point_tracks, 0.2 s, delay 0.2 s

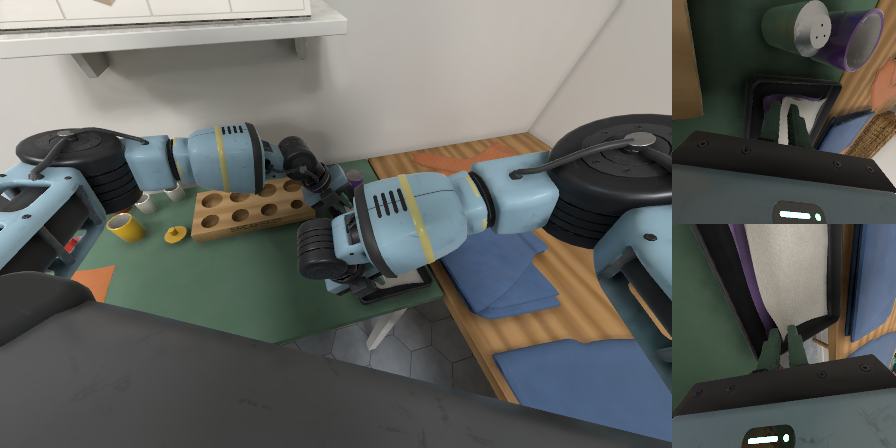R 85 124 483, 51 42 75, 82 -50 -28, 12. L 25 -49 618, 51 41 75, 82 -50 -28, 12. Base. Head 12 52. Camera 493, 0 -61 -79
0: (348.6, 265.2, 0.392)
1: (368.1, 283.7, 0.487)
2: (381.0, 277.3, 0.478)
10: (319.6, 181.3, 0.527)
11: (348.9, 202.3, 0.613)
12: (339.3, 208.4, 0.622)
base: (0.000, 0.000, 0.000)
head: (0.210, 0.909)

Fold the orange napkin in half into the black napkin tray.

0: (342.1, 265.8, 0.388)
1: (363.8, 284.0, 0.482)
2: (377.8, 276.8, 0.472)
10: (314.2, 181.2, 0.523)
11: (345.9, 201.4, 0.607)
12: (335.5, 208.2, 0.617)
head: (0.208, 0.909)
